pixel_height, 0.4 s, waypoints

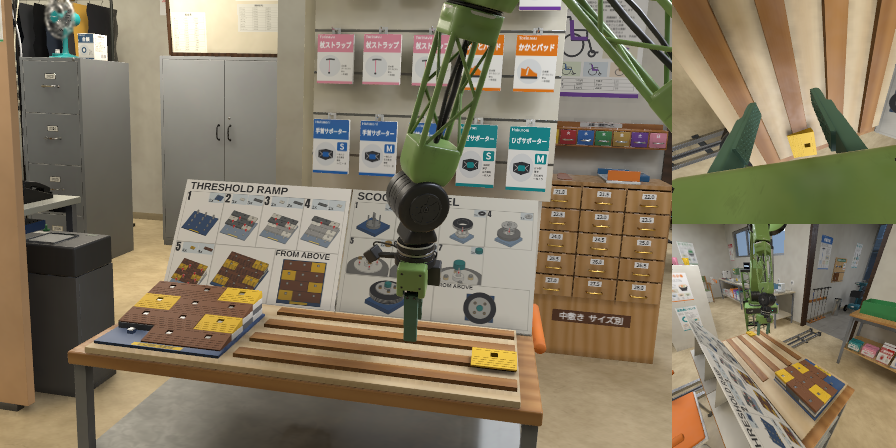R 149 399 1147, 4 98 21, 22 -21 95, 66. Base. Camera 478, 1 19 98, 100 -3 0

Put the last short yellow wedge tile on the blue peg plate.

R502337068500501500500
